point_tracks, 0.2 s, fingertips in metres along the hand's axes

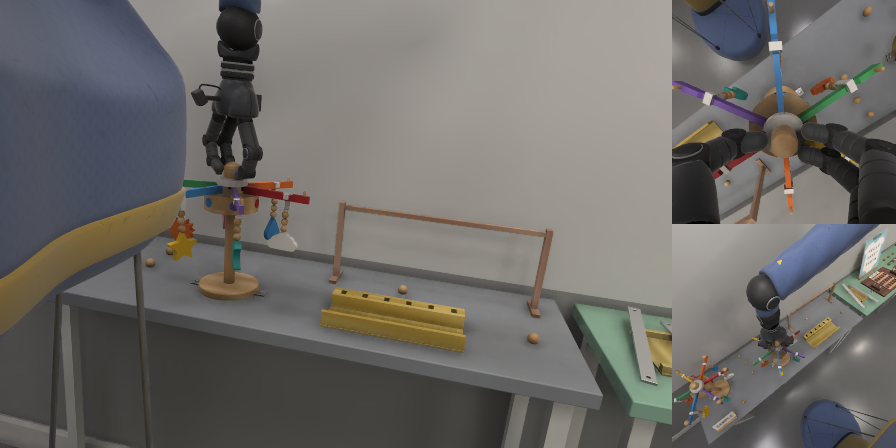R -197 -93 945, -10 95 28, -62 -28 73, 36, tips 0 -30 159, 15 29 160, -15 28 161. Base. Camera 404, 9 -96 -26
0: (234.7, 110.1, 0.911)
1: (238.7, 177.2, 0.925)
2: (225.1, 171.0, 0.966)
3 thumb: (0.000, -0.030, 0.159)
4 index: (0.015, 0.029, 0.160)
5 middle: (-0.015, 0.028, 0.161)
base: (0.000, 0.000, 0.000)

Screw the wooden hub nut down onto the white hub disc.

0: (235.4, 109.6, 0.913)
1: (243.1, 176.4, 0.931)
2: (222.2, 171.1, 0.959)
4 index: (0.015, 0.028, 0.160)
5 middle: (-0.015, 0.029, 0.160)
